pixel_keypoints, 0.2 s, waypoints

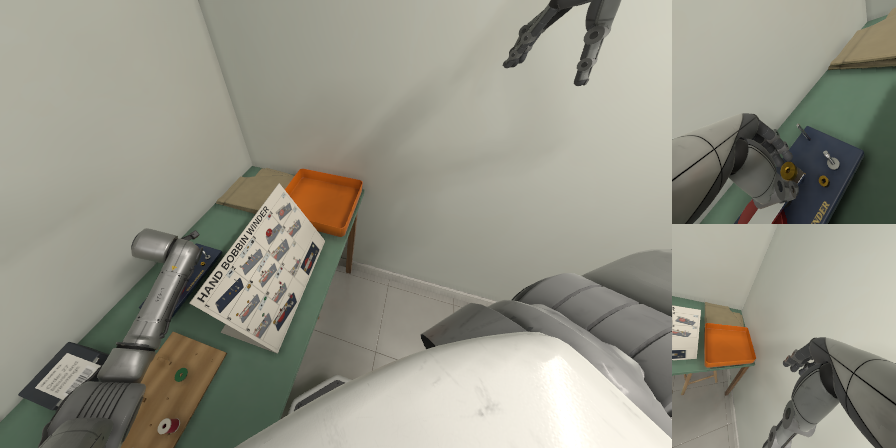R 374 -281 403, 0 66 76, -45 -68 59, 104, tips 9 -10 133, 25 112 135, 7 113 135, -11 113 131. L -528 126 778, 1 65 76, 76 49 -44, 30, tips 14 -26 135, 25 -72 136, 7 -72 136, -11 -45 63. Base. Camera 736, 0 -65 -76

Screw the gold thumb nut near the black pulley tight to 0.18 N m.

R764127501741281501673253501 L329521500356555508341549493t500498500i501498500m500498500r500501506 B500500500
